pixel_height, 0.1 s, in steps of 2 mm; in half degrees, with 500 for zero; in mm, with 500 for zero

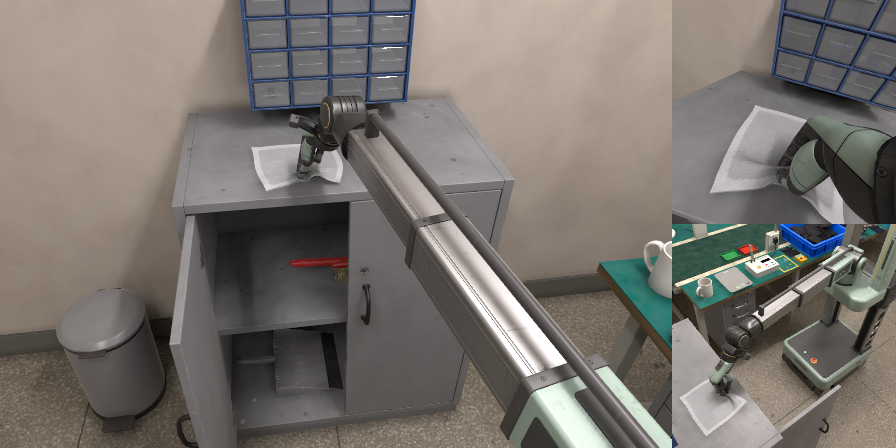R -77 611 995, -34 94 -4, -7 2 100, 0, tips 13 41 122, 16 56 124, 6 45 63, -10 43 56. Camera 1526, 0 60 80, 100 0 0

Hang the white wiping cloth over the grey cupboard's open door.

R300165466500500500500t505525489i506474487m500500501r500500500
